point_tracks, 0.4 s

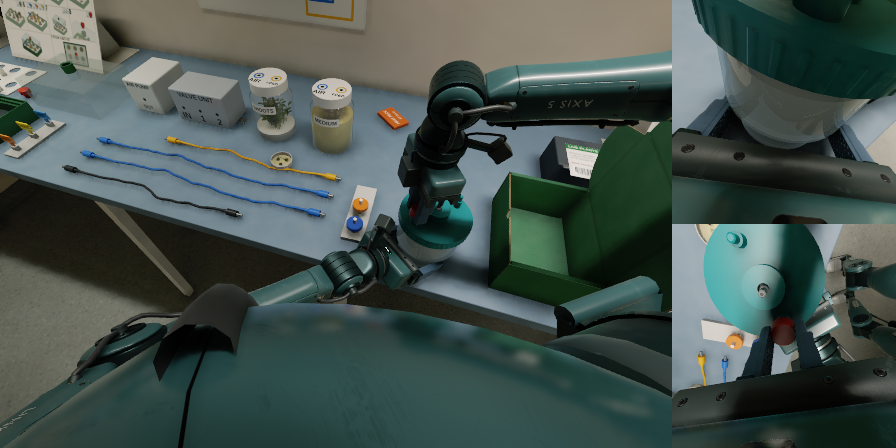R 139 -25 529, -1 60 80, 18 79 -59, 26. L 170 47 641, 78 -18 60, 54 67 -51, 97. Base. Head -18 54. Camera 1415, 0 -59 -80
0: (434.9, 154.3, 0.432)
1: (411.9, 198.8, 0.542)
2: (420.9, 219.1, 0.515)
10: (376.4, 259.8, 0.569)
11: (436.8, 266.4, 0.612)
12: (399.0, 226.4, 0.671)
base: (0.000, 0.000, 0.000)
head: (-0.314, 0.935)

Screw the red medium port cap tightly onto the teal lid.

0: (436.5, 155.2, 0.436)
1: (417.0, 204.6, 0.538)
2: (418.2, 213.8, 0.526)
10: (376.1, 260.0, 0.570)
11: (434.8, 264.8, 0.614)
12: (400.0, 228.3, 0.669)
